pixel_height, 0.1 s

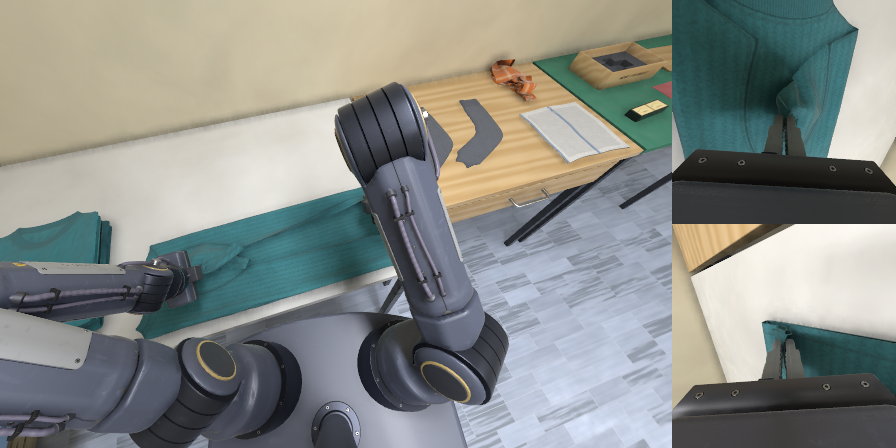R 98 661 489, -22 71 68, 22 71 -67, 5. L -353 637 240, -15 88 44, -27 -47 84, 4. Base. Camera 690, 0 86 52, 100 0 0

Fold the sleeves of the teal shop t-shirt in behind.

R367199025500500500502 L196276042501500500497 B500500500
